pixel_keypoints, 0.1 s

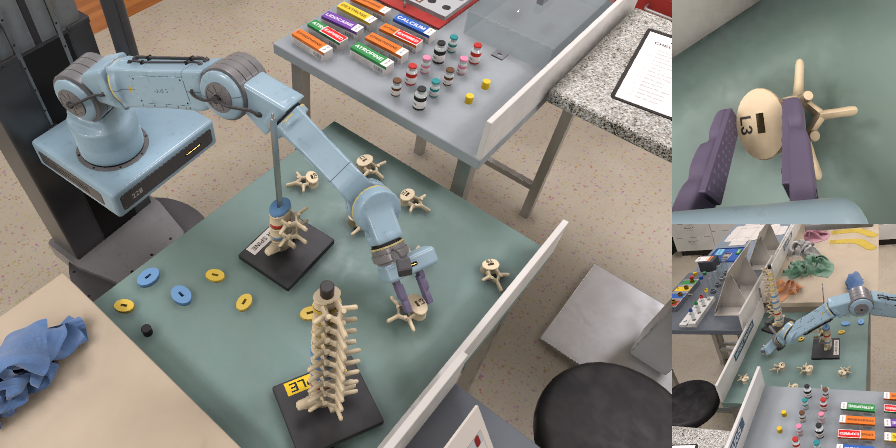R 134 147 1063, 35 93 7, -89 36 -30, 32. Base. Camera 967, 2 -62 -78

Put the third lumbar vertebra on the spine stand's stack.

R534494497566580491557587500 B500500500
